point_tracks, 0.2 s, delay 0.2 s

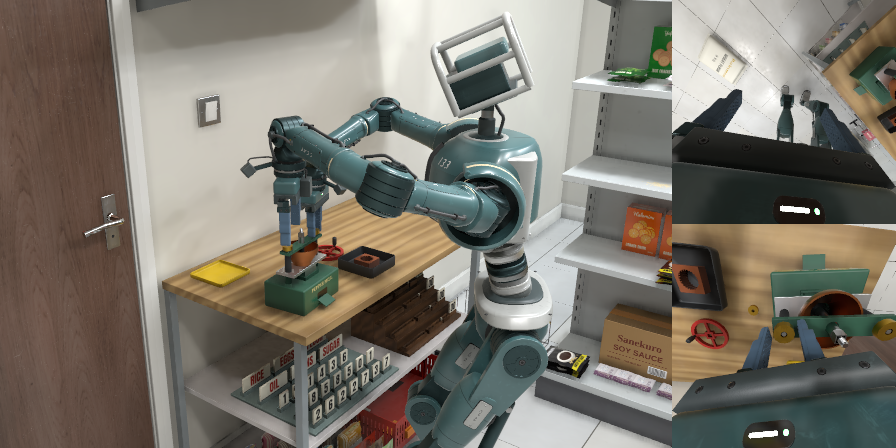R -59 15 1990, 0 93 36, -33 34 -88, 37. L -95 11 1522, 0 94 35, 12 -35 93, 110. Base. Camera 904, 0 -93 -35
0: (313.0, 187.2, 1.947)
1: (317.2, 225.1, 2.015)
2: (309.9, 232.2, 1.964)
10: (288.3, 173.5, 1.479)
11: (294.9, 217.4, 1.582)
12: (284.2, 239.6, 1.462)
base: (0.000, 0.000, 0.000)

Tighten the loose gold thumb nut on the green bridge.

0: (312.9, 187.2, 1.947)
1: (315.5, 227.5, 1.998)
2: (311.5, 229.8, 1.982)
10: (288.3, 173.5, 1.479)
11: (294.8, 217.5, 1.582)
12: (284.1, 239.7, 1.462)
